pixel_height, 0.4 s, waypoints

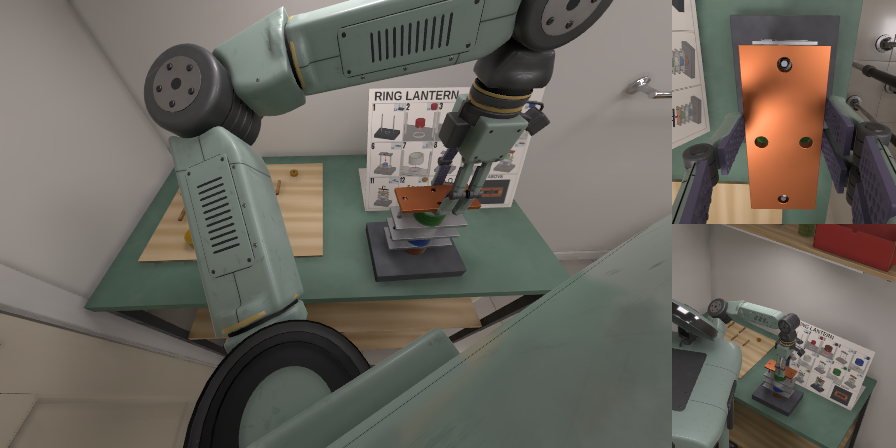R 196 278 291, 0 100 0, 7 0 -100, 58. Base. Head -27 52. Camera 482, 0 79 62, 100 0 0

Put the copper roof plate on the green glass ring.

R443194195500500500489 B500500500
